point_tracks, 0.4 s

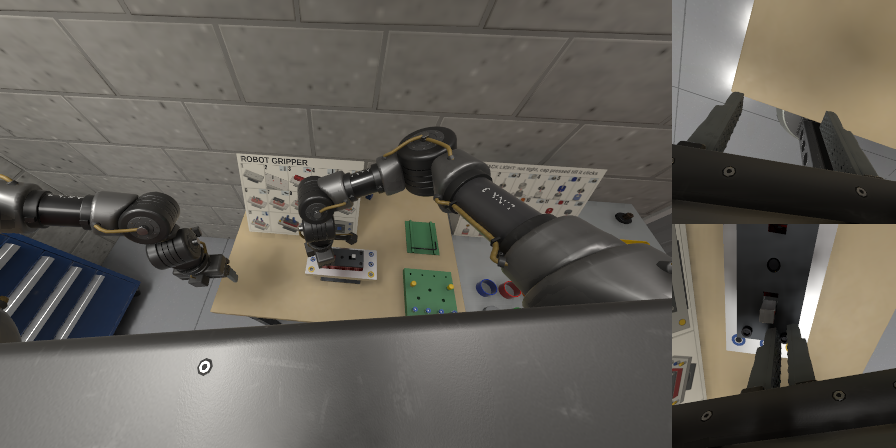R -40 110 722, 0 50 86, 29 83 -48, 8. L -334 157 654, 0 51 86, 100 -6 3, 76. Base. Camera 793, 0 -51 -86
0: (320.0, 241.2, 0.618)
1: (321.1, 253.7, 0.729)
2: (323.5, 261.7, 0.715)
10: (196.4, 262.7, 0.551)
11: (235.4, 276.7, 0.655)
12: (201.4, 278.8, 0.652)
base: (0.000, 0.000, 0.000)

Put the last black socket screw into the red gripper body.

0: (319.9, 241.9, 0.618)
1: (323.9, 256.2, 0.726)
2: (320.0, 261.0, 0.717)
10: (196.2, 262.8, 0.550)
11: (235.2, 276.9, 0.655)
12: (201.3, 279.0, 0.652)
